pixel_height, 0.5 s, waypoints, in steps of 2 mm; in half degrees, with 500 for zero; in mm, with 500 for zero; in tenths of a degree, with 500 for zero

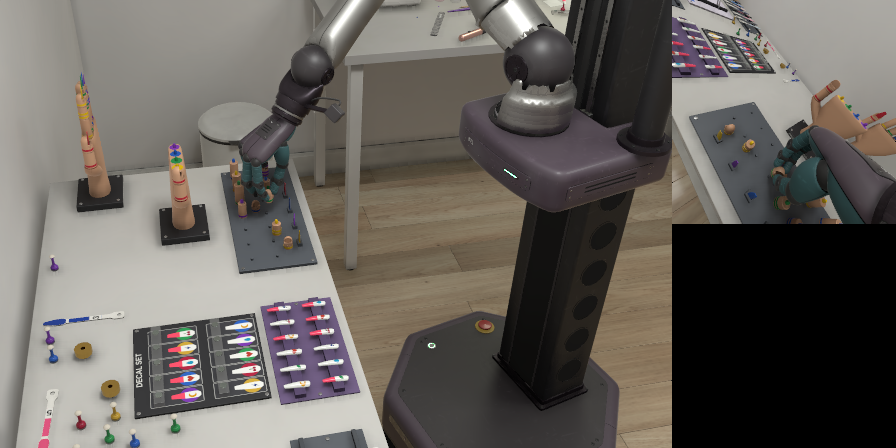R -115 810 1227, 0 100 0, -79 0 -62, 7, tips 15 35 124, 23 57 126, 6 56 125, -10 42 56, -22 42 51. Base. Camera 1629, 1 58 81, 100 -1 0

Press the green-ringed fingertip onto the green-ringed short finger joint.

R268173416500539500493t501511497i499494498m499496498r500500501l500500500 B500500500
